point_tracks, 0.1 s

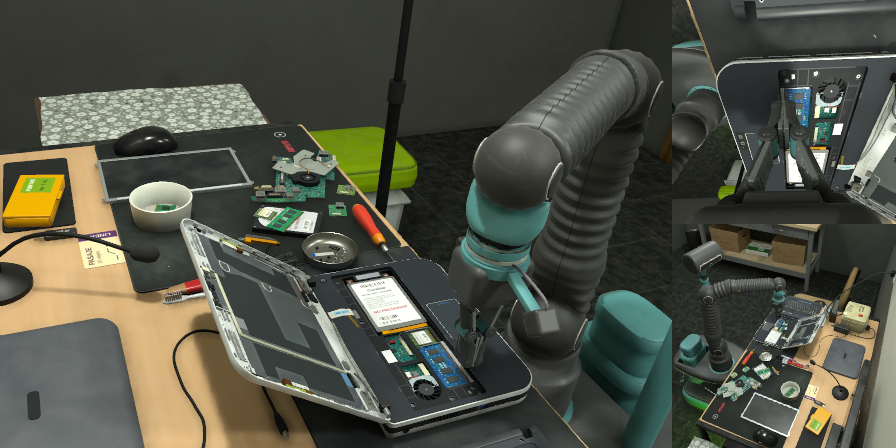R 149 142 772, -9 83 54, -92 14 -36, 0. Camera 575, 8 -84 -53
0: (491.0, 263.6, 0.706)
1: (476.1, 347.8, 0.775)
2: (460.8, 351.4, 0.768)

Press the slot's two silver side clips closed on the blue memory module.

0: (491.5, 263.1, 0.706)
1: (476.7, 347.5, 0.775)
2: (461.4, 351.1, 0.768)
